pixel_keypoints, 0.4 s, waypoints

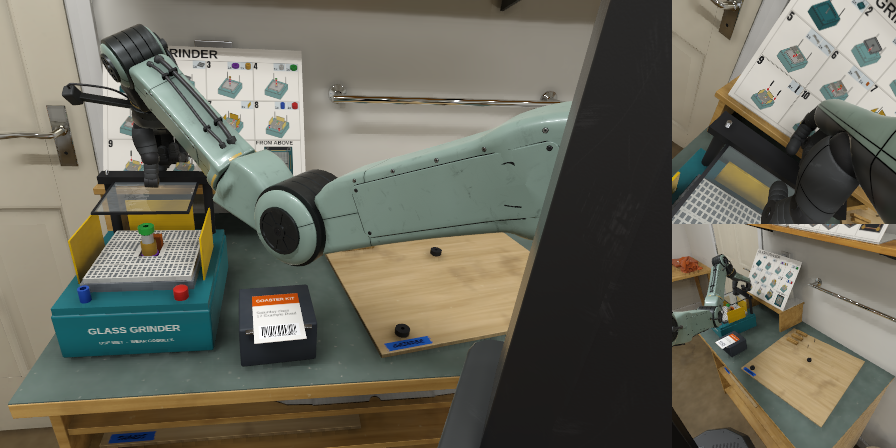R -331 -81 813, -5 90 43, -14 -43 89, 25, tips 22 25 129, 22 85 130, 8 54 82, -13 49 74. Base. Camera 509, 5 -90 -44

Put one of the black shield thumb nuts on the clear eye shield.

R316294469323400474327390469t500502499i500500500m500499507r500500505 B500500500
